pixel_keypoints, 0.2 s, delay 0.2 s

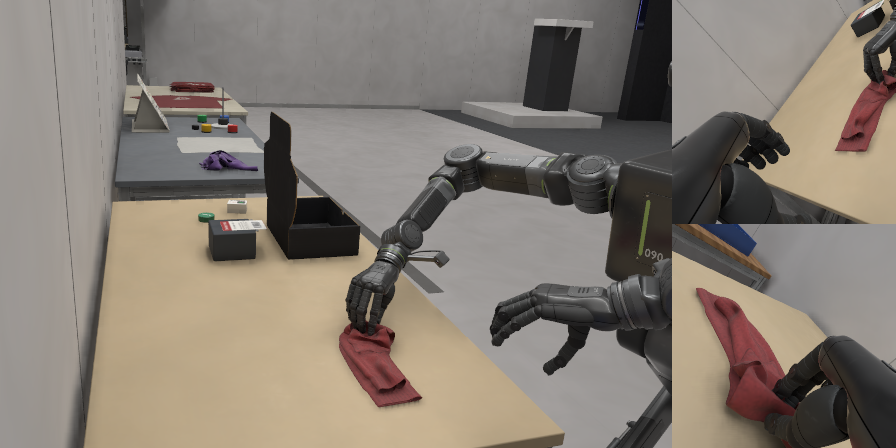R 68 206 1224, -24 97 -8, -40 -17 -90, 8, tips 15 31 126, 22 55 127, 3 54 127, -13 49 123, -28 49 109. L 261 170 843, -40 80 45, 79 55 -26, 60, tips 15 -9 124, 21 -85 126, 4 -84 125, -12 -85 121, -27 -86 110. Base. Camera 594, 5 -95 -31

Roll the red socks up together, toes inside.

R541556460535643482534647487t504535485i498481491m502488494r500497499l500499500 L738585500712709501664660499t500501500i500500500l500500500 B500500500
